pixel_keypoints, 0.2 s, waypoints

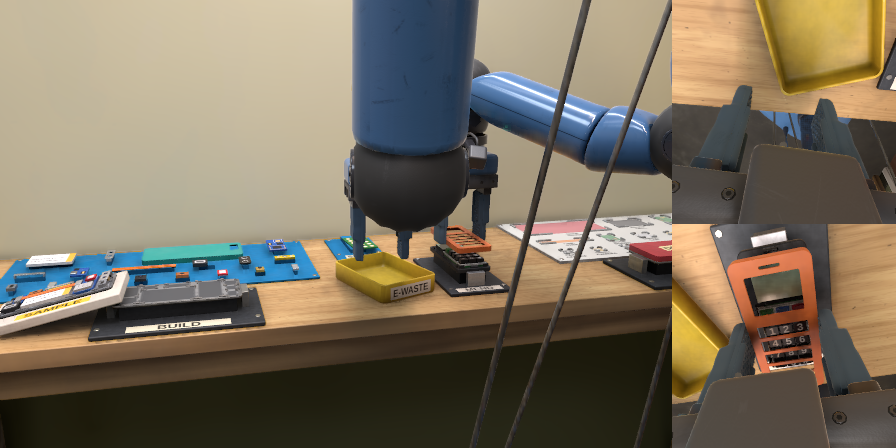R 189 14 994, 1 97 26, 98 -7 20, 52. L 61 34 884, 0 97 26, 99 -3 12, 50. Base. Camera 340, -1 -97 -26

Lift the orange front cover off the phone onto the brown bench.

R636395500612514501650510499 L554404511578531510527534510
